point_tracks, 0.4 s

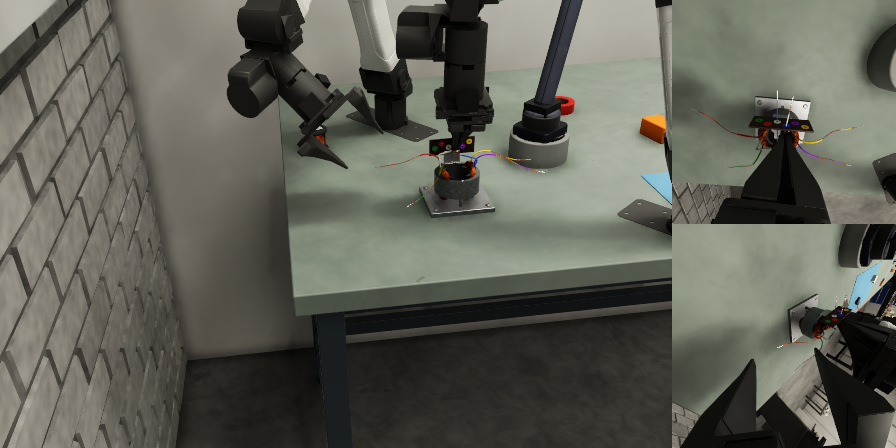R 38 -123 1103, 70 70 14, 71 -68 -20, 75. L 187 -129 1090, 5 85 52, 100 -3 -4, 1. Camera 1400, -5 -86 -51
0: (305.1, 89.9, 1.086)
1: (337.8, 165.9, 1.113)
2: (381.0, 123.7, 1.094)
10: (459.0, 65.0, 1.028)
11: (462.4, 139.6, 1.090)
12: (448.7, 140.2, 1.091)

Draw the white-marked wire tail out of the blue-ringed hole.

0: (305.0, 89.9, 1.086)
1: (337.8, 165.9, 1.113)
2: (381.0, 123.8, 1.094)
10: (459.9, 67.6, 1.022)
11: (463.1, 142.4, 1.084)
12: (450.1, 142.9, 1.085)
